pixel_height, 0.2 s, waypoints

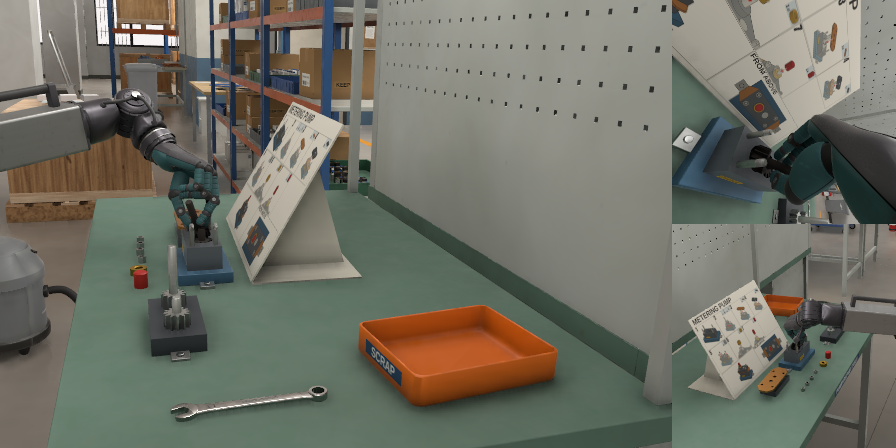R -231 295 1097, 9 86 -50, 99 -11 -2, 11, tips 15 33 122, 24 62 123, 6 57 123, -9 31 78, -19 32 70. Base. Camera 388, 1 26 97, 100 -3 0

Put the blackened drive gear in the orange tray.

R196218093500500500499t500500500i500496499m500500500r500500499l501501501 B500500500
